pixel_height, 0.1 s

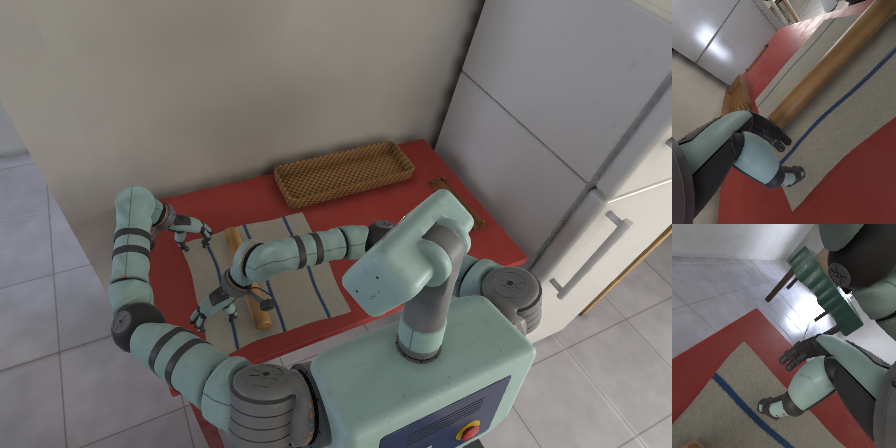R -177 907 473, -2 100 -1, -92 -2 -40, 52, tips 13 7 104, 18 72 105, 3 72 106. L -267 908 684, 2 100 1, -91 2 -41, 31, tips 12 -18 104, 18 -61 105, 4 -62 106. Base. Camera 947, 7 75 65, 100 -10 0

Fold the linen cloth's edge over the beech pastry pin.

R217324034500500500488t500506500i500490500m500495500 L195246033500500500501t500500500i500500500m500499499 B500500500
